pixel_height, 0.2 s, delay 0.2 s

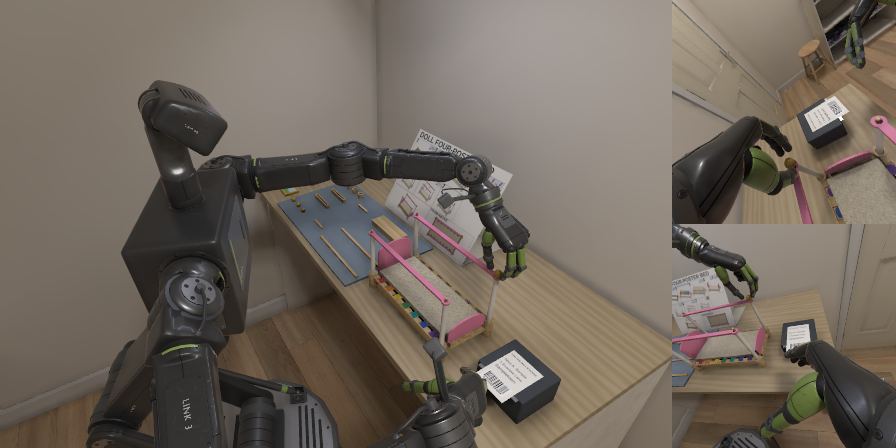R 134 659 446, -32 66 68, 94 18 28, 96, tips 15 -12 123, 21 106 124, 4 106 125, -13 107 122, -28 104 102. L 312 623 689, 2 100 -3, -54 3 84, 24, tips 15 -27 124, 23 -66 125, 6 -67 125, -10 -41 62, -22 -40 58. Base. Camera 839, -4 57 82, 100 7 0

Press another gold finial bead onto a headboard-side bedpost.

R436379180 L498264227500500500501t500501500i500500500m500500500r500500503l501501502 B500500500
